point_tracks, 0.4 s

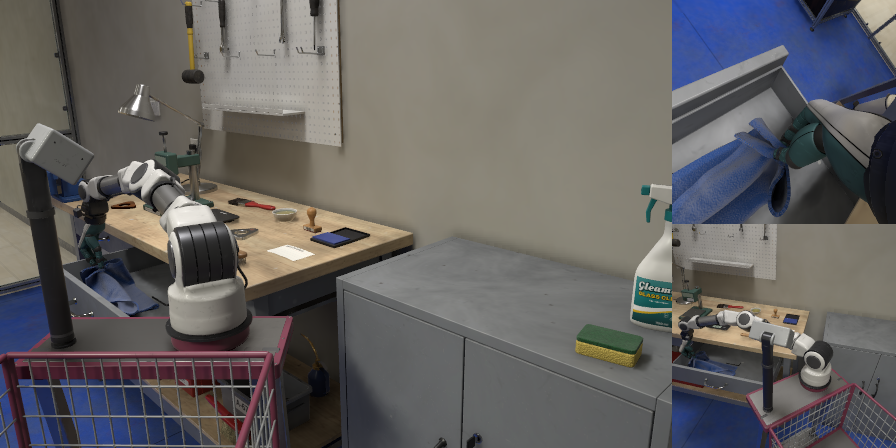R -734 129 1833, 45 89 4, -77 37 52, 0, tips 19 42 124, 18 58 127, 4 51 124, -12 48 121. Camera 684, -3 -96 -28
0: (81.8, 229.9, 1.829)
1: (101.4, 263.2, 1.828)
2: (97.8, 265.3, 1.838)
3: (0.019, 0.042, 0.124)
4: (0.018, 0.058, 0.127)
5: (0.004, 0.051, 0.124)
6: (-0.012, 0.048, 0.121)

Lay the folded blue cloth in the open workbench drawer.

0: (81.4, 233.0, 1.835)
1: (101.3, 266.0, 1.835)
2: (97.7, 268.2, 1.845)
3: (0.019, 0.067, 0.111)
4: (0.020, 0.036, 0.118)
5: (0.005, 0.046, 0.121)
